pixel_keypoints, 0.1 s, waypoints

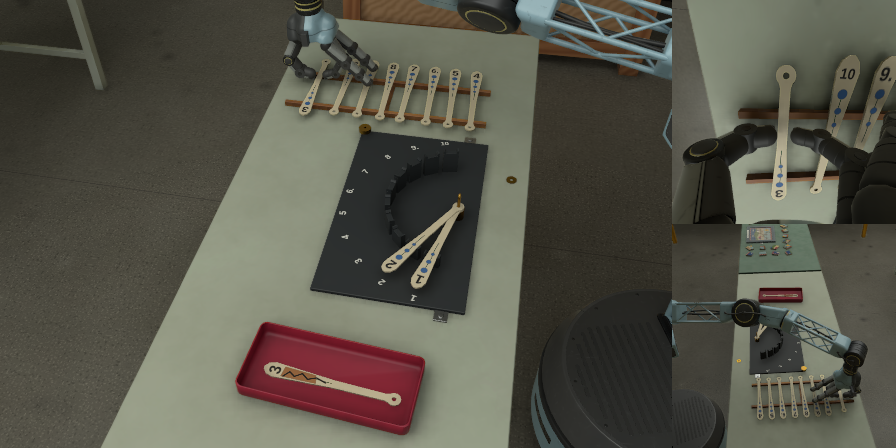R -39 -351 1750, 12 71 69, 97 8 -24, 15, tips 0 -21 158, 30 125 157, 0 18 160, -30 125 157. Camera 1008, -4 -70 -71

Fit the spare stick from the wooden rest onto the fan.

R476213501478280500488281502t500506500i500501499m500493500r500499500
